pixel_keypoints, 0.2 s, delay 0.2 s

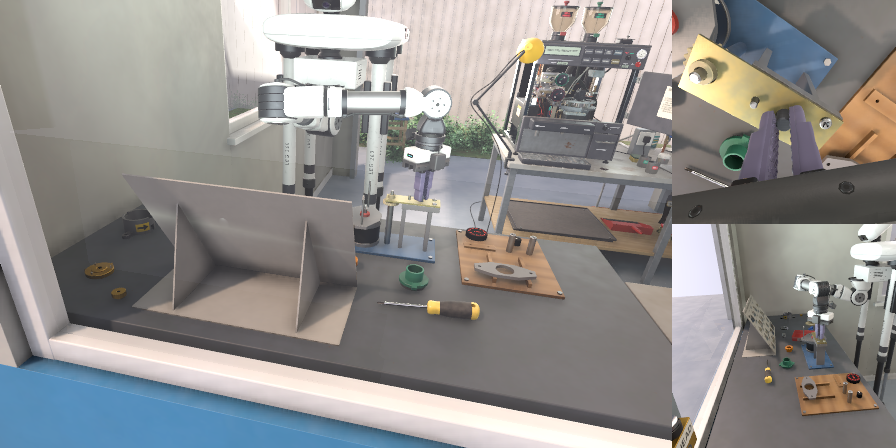R 212 -72 1022, -4 90 43, 83 -20 52, 12. Base. Camera 517, 4 -90 -43

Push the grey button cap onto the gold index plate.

R590390504580462506586460500 B500500500
